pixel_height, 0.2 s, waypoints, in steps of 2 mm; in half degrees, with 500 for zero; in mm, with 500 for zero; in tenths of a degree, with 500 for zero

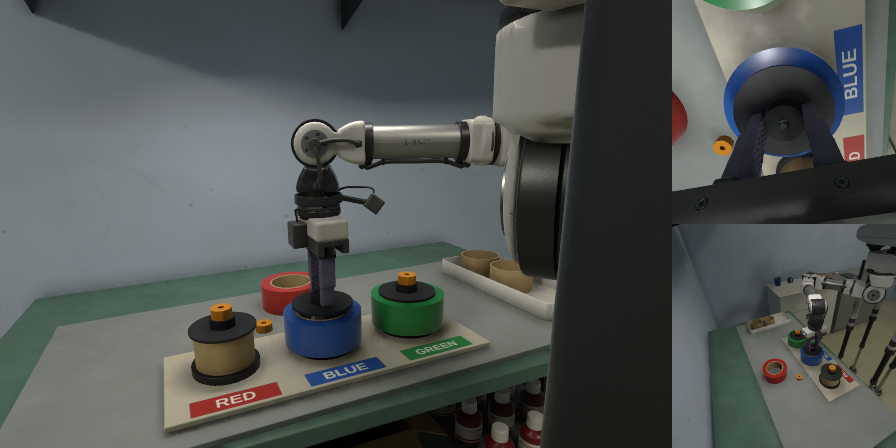R -30 233 609, -1 100 1, 38 1 -93, 35. Base. Camera 1140, -1 21 98, 100 4 0

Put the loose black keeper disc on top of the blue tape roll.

R321295450500500500465 B500500500
